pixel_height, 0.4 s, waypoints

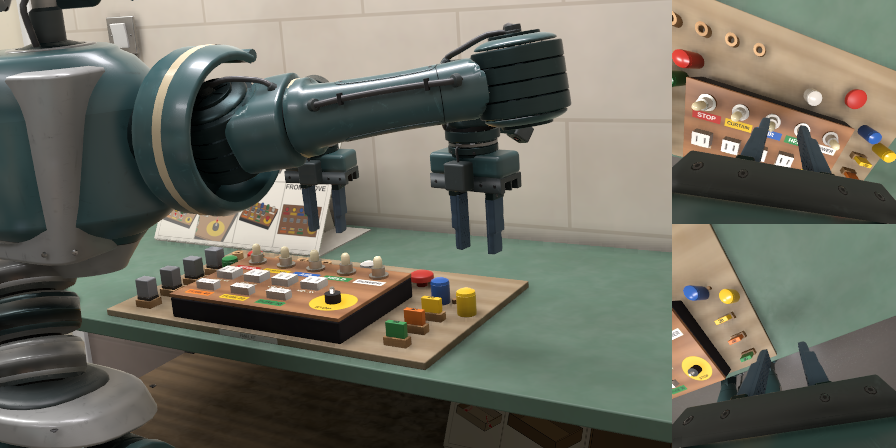R 155 369 1234, 0 100 -1, 73 -1 -68, 40. L -51 406 1531, 1 100 3, 88 0 -48, 39. Base. Camera 530, -2 26 97, 100 9 0

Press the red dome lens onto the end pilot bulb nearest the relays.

R478240162 L264236081497500502500 B500500500
